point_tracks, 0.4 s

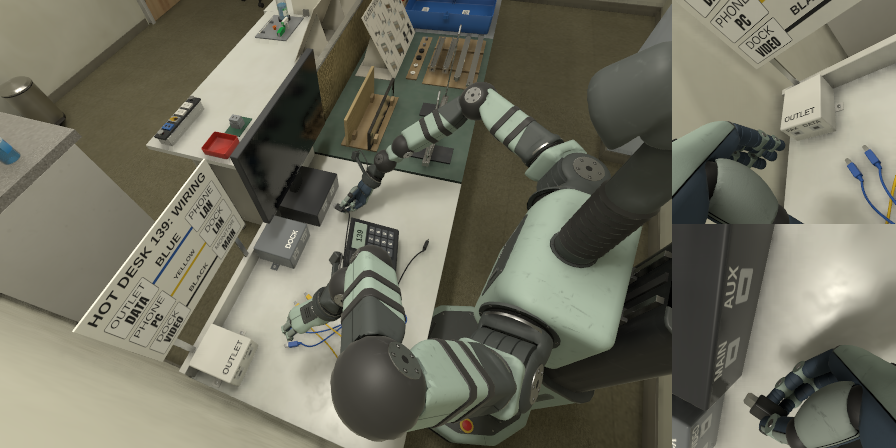R 19 -57 1066, -80 59 -12, 17 41 90, 5, tips 10 30 104, 18 47 102, 3 48 104, -8 28 56. L -57 214 723, 9 48 87, 95 -30 6, 81, tips 13 11 103, 18 -89 104, 3 -89 106, -11 -90 102. Base. Camera 942, -10 -54 -84
0: (369.6, 184.5, 1.080)
1: (340.1, 203.8, 1.054)
2: (341.3, 207.3, 1.077)
3: (0.010, 0.030, 0.104)
4: (0.018, 0.047, 0.102)
5: (0.003, 0.048, 0.104)
6: (-0.008, 0.028, 0.056)
10: (298.9, 305.2, 0.619)
11: (330.7, 312.2, 0.727)
12: (287.3, 326.7, 0.720)
13: (0.013, 0.011, 0.103)
14: (0.018, -0.089, 0.104)
15: (0.003, -0.089, 0.106)
16: (-0.011, -0.090, 0.102)
base: (0.000, 0.000, 0.000)

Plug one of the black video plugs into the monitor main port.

0: (374.2, 188.5, 1.084)
1: (342.6, 204.8, 1.066)
2: (343.5, 207.7, 1.084)
3: (0.011, 0.053, 0.095)
4: (0.017, 0.036, 0.098)
5: (0.004, 0.037, 0.099)
6: (-0.008, 0.027, 0.056)
10: (298.8, 305.3, 0.619)
11: (330.7, 312.2, 0.727)
12: (287.3, 326.7, 0.721)
13: (0.013, 0.010, 0.103)
14: (0.018, -0.089, 0.105)
15: (0.003, -0.089, 0.105)
16: (-0.011, -0.089, 0.103)
